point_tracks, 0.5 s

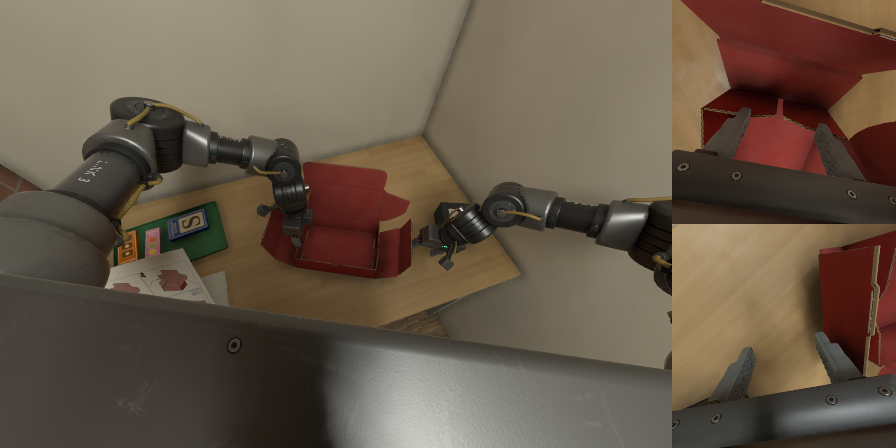R 260 78 765, -27 38 88, -95 -25 -19, 70. L -110 22 785, 0 49 87, 14 -86 49, 75. Base. Head 8 60. Camera 1565, 0 -50 -87
0: (447.2, 235.3, 0.659)
1: (433.9, 252.1, 0.773)
2: (407.6, 245.4, 0.757)
10: (294.0, 209.4, 0.681)
11: (302.6, 217.2, 0.808)
12: (296.2, 244.0, 0.762)
base: (0.000, 0.000, 0.000)
head: (0.136, 1.053)

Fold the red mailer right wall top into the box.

0: (417.9, 230.2, 0.659)
1: (404.8, 247.1, 0.775)
2: (379.3, 239.3, 0.750)
10: (293.9, 211.8, 0.686)
11: (302.5, 219.2, 0.814)
12: (296.1, 246.1, 0.767)
